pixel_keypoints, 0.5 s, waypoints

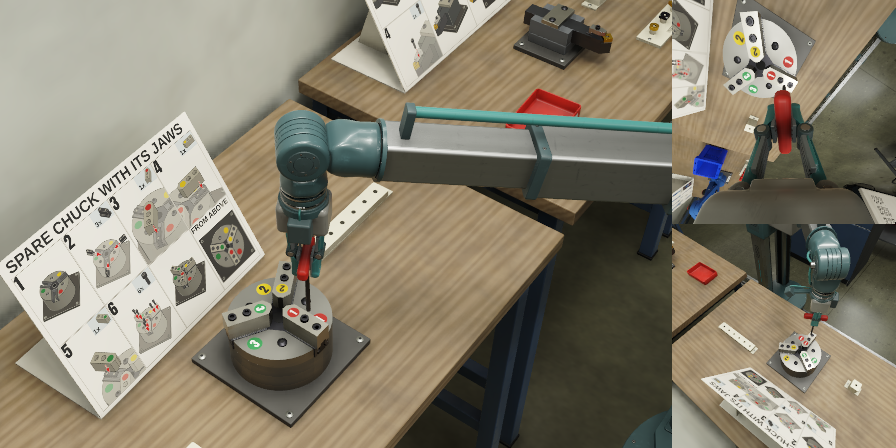R -43 58 1519, 1 70 72, 99 10 -10, 14. Base. Camera 1390, -1 -70 -72

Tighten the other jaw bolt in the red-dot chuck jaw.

R463467502462561497469548508
